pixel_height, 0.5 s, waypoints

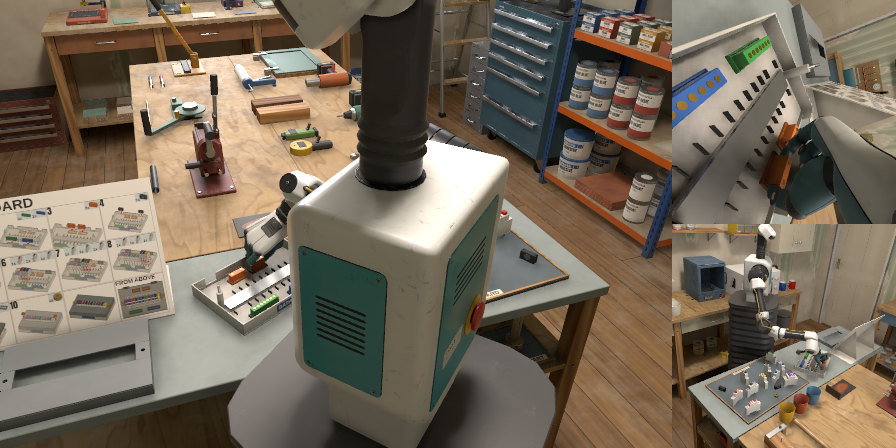R -194 788 1086, -35 88 33, -69 -1 -72, 21, tips 14 23 124, 16 71 125, 7 45 63, -10 43 56, -22 42 51. Base. Camera 812, 0 53 85, 100 1 0

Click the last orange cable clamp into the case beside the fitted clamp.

R257261024503500504485t502524493i503476493m500500500r500500500l500500500 B500500500
